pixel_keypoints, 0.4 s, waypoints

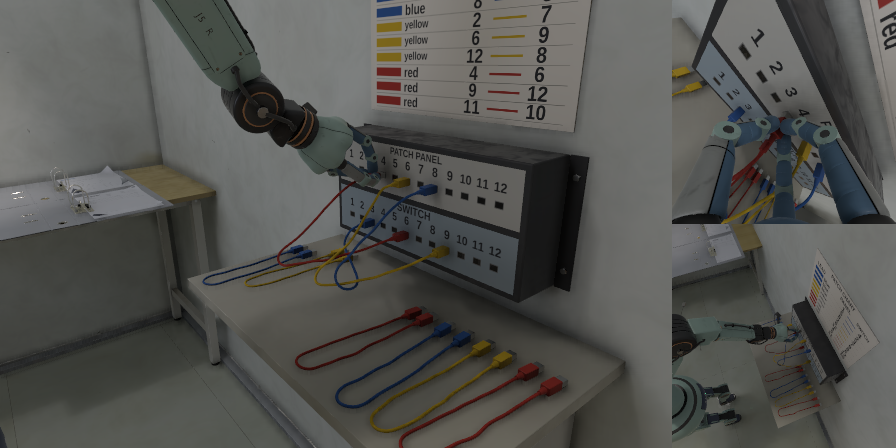R 58 -91 838, 69 32 65, 72 -21 -66, 6, tips 0 -14 145, 4 1 145, -13 7 146. Base. Camera 414, -3 -94 -34

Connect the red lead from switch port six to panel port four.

R488374507533421504542415509t500507497i500499499m507492495 B500500500
